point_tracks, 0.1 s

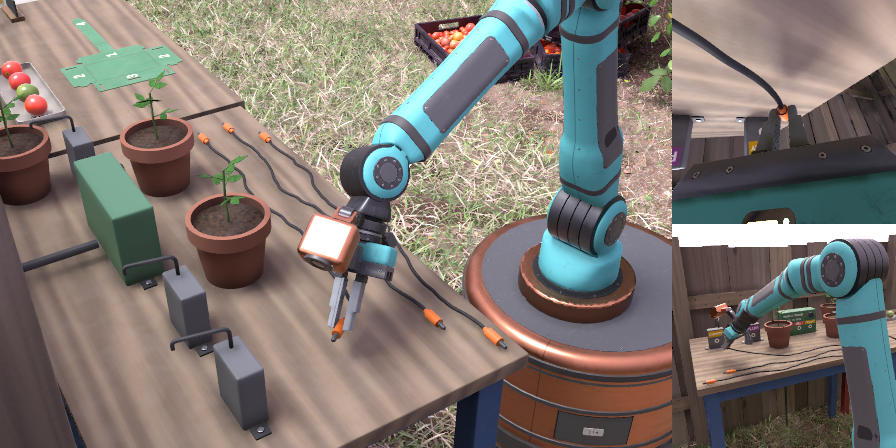R 8 143 1204, -22 97 -6, 93 19 -32, 13. Camera 1661, -2 -82 -57
0: (358.4, 240.4, 1.212)
1: (330.2, 317.7, 1.209)
2: (350.9, 322.8, 1.199)

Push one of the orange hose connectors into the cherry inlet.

0: (354.5, 241.5, 1.198)
1: (319.9, 316.1, 1.201)
2: (331.1, 321.1, 1.192)
